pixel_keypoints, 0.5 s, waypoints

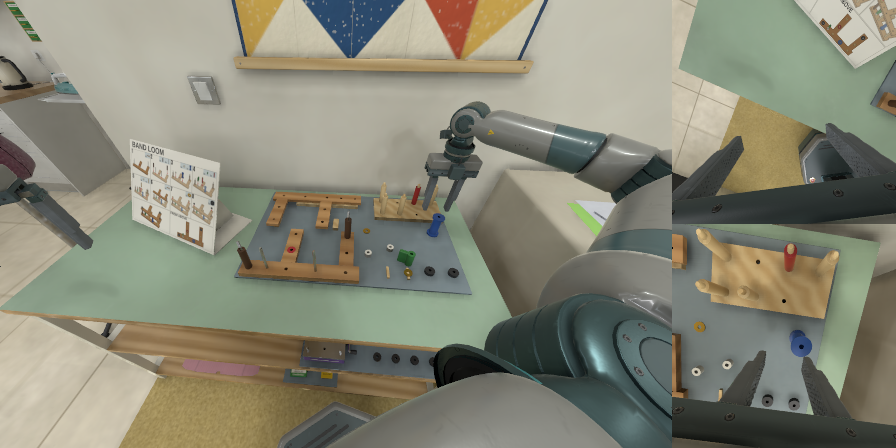R 316 -57 707, -1 73 68, 100 6 -5, 56. L -569 58 429, 0 73 69, 88 -32 34, 128. Base. Head -28 43. Camera 589, 0 -73 -69

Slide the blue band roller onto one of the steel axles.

R617432548592479543616480544 L139470500 B500500500
